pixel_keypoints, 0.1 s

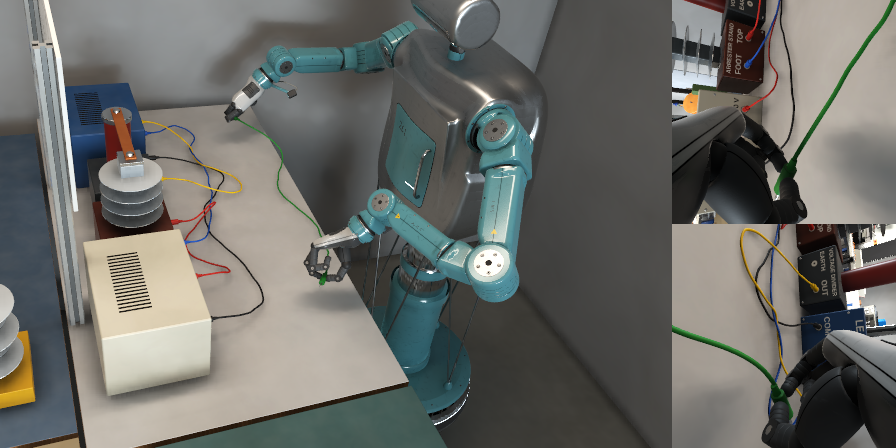R -303 -307 2115, -54 46 71, -52 48 -71, 2, tips 18 34 106, 18 58 107, 6 45 64. L -31 129 1615, -22 97 10, 96 23 -16, 2, tips 18 -34 106, 19 -57 107, 6 -45 64. Base. Camera 1158, 13 -78 -61

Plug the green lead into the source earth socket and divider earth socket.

R411312481392350476389353479t501506497i501495497m500500500 L489510484477589485470585486t500497498i500505497m500500499 B500500500
